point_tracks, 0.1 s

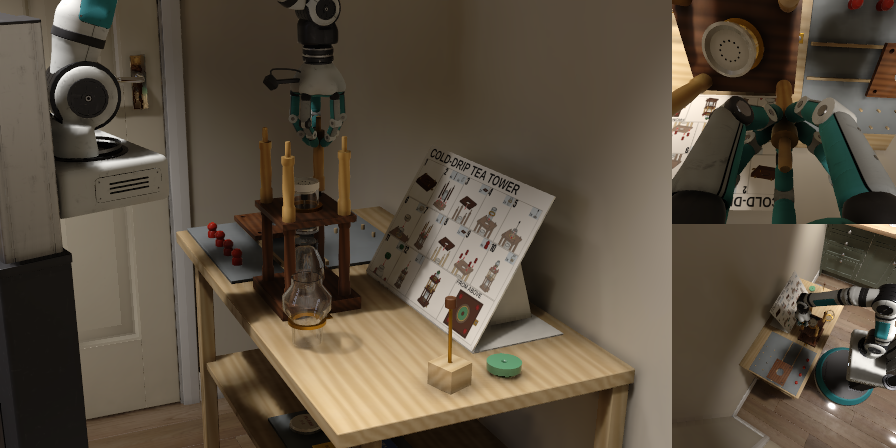R -34 -167 1824, 0 95 31, 48 -27 83, 17, tips 0 -16 146, 15 -5 146, 10 14 146, -9 13 146, -15 -5 146. Base. Camera 715, 0 -95 -31
0: (317.1, 76.3, 1.787)
1: (312.9, 139.5, 1.809)
2: (322.2, 135.8, 1.839)
3: (0.000, -0.016, 0.146)
4: (0.015, -0.005, 0.146)
5: (0.010, 0.014, 0.146)
6: (-0.009, 0.013, 0.146)
7: (-0.015, -0.005, 0.146)
base: (0.000, 0.000, 0.000)

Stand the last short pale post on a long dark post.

0: (317.5, 78.5, 1.788)
1: (315.2, 140.8, 1.816)
2: (320.7, 138.6, 1.834)
3: (0.000, 0.002, 0.135)
4: (-0.009, 0.003, 0.129)
5: (-0.004, -0.009, 0.129)
6: (0.006, -0.007, 0.129)
7: (0.008, 0.003, 0.130)
